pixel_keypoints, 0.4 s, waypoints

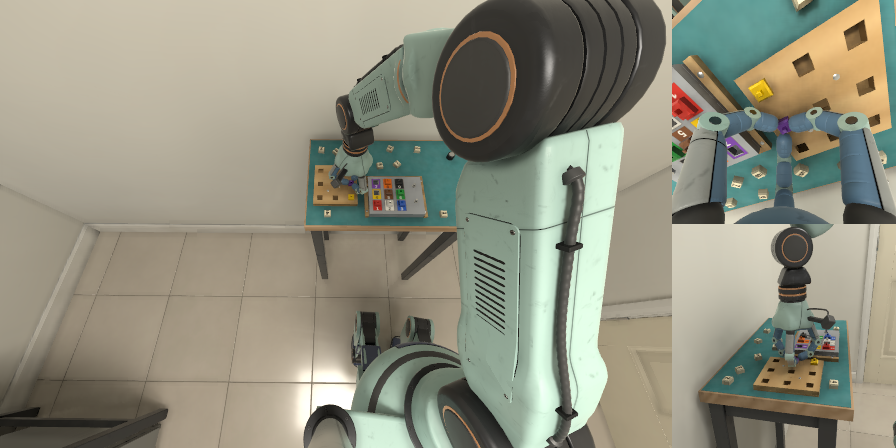R 45 -116 727, 0 42 91, -50 -78 36, 15, tips 0 -16 132, 13 7 132, -14 8 132. Base. Camera 1429, 0 -41 -91

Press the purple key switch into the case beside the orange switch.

R533383448530432459525424452t500503498i497498498m504497498 B500500500
